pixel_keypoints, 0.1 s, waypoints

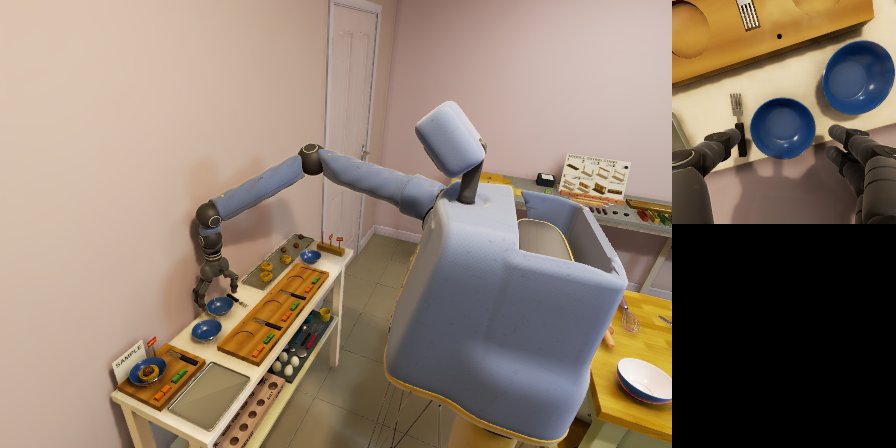R -455 282 1418, -4 89 46, -68 31 -66, 114, tips 0 -69 177, 15 67 178, -15 67 178. Base. Camera 994, 5 -89 -46

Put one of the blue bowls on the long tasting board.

R381581512399606514367630510t500500500i500500500m500500500 B500500500
